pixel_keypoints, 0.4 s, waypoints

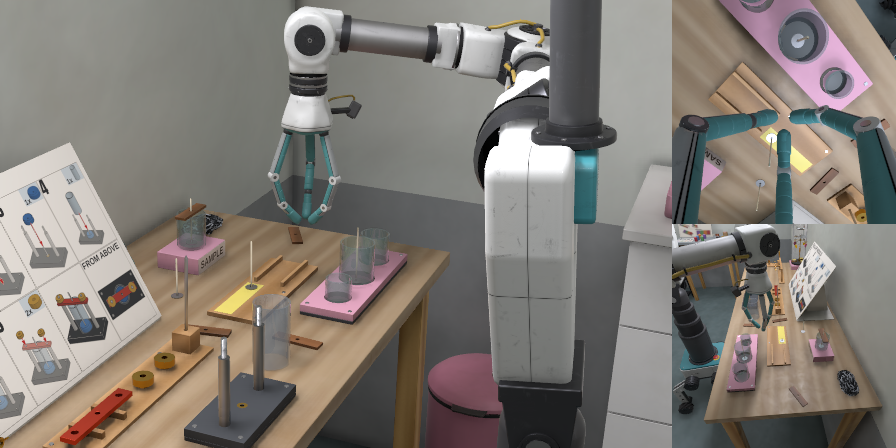R -50 -14 1766, -3 94 33, -10 33 -94, 14, tips 0 -14 199, 12 7 199, -12 7 199. Base. Camera 755, 3 -93 -36

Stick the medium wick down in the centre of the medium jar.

R417396493419496496415509493t500500500i500500500m500500500 B500500500
